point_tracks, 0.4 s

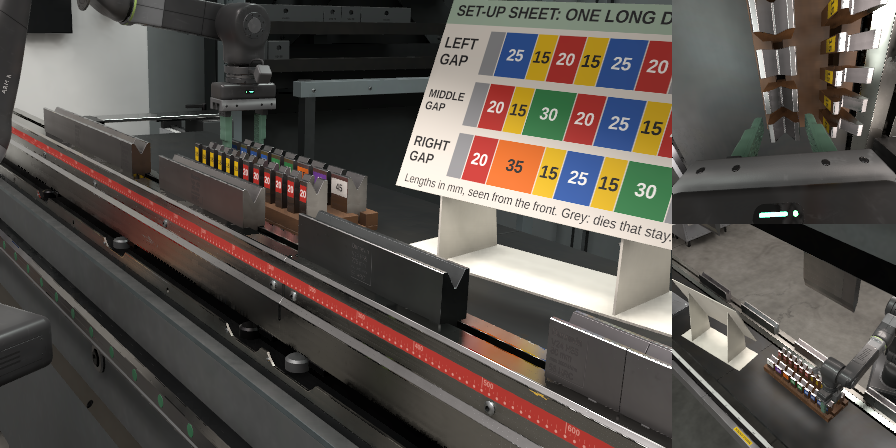R -172 -140 1579, -3 97 25, -83 11 -55, 55. Base. Camera 339, 3 -97 -25
0: (242.6, 82.0, 1.549)
1: (259.9, 146.2, 1.600)
2: (223.9, 148.8, 1.559)
base: (0.000, 0.000, 0.000)

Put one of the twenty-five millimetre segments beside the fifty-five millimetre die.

0: (242.5, 95.4, 1.556)
1: (259.9, 158.8, 1.606)
2: (224.1, 161.8, 1.566)
